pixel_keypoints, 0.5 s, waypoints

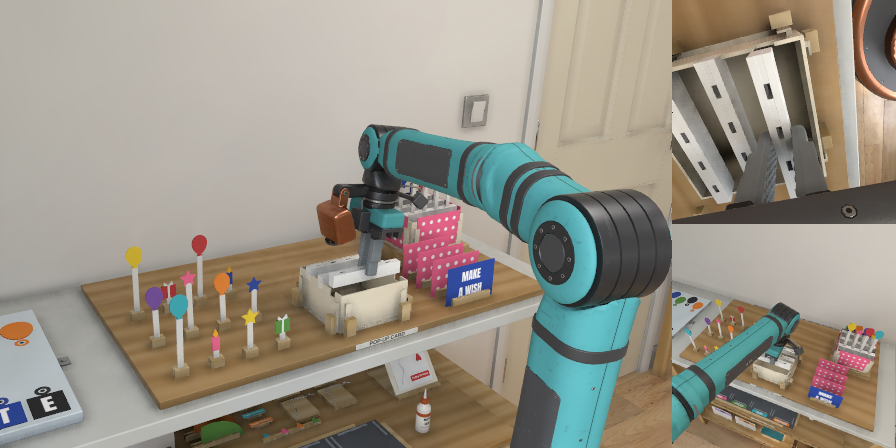R 59 79 1323, -14 95 28, 54 31 -78, 15. Base. Camera 654, 4 -94 -35

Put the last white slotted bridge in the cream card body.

R541479503527566501537575504 B500500500
